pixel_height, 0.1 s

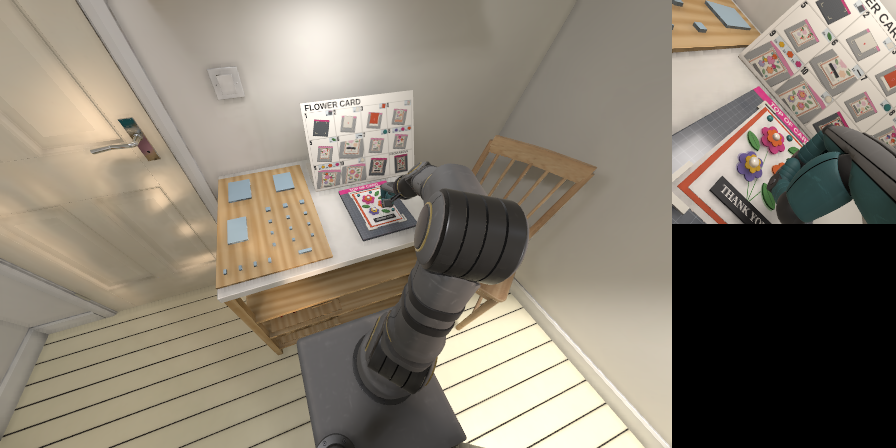R 159 519 514, 0 100 1, -31 0 95, 0, tips 23 41 71, 14 45 106, 5 37 67. Base. Head -18 50. Camera 578, 0 77 64, 100 0 0

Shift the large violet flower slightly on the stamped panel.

Rt497498498i500496499m500500495 B500500500 E501500
